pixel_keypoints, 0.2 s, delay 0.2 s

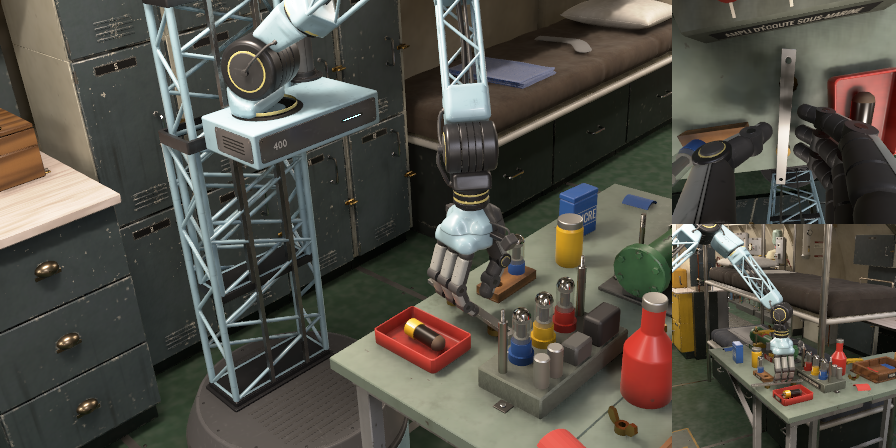R 245 121 1426, 10 89 45, -86 30 -41, 30, tips 0 -28 176, 30 26 178, 0 25 178, -30 26 178. Camera 826, -9 -89 -45

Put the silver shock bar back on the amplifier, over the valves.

R633532508648611508623627507t500500500i500500500m500500500r500500500
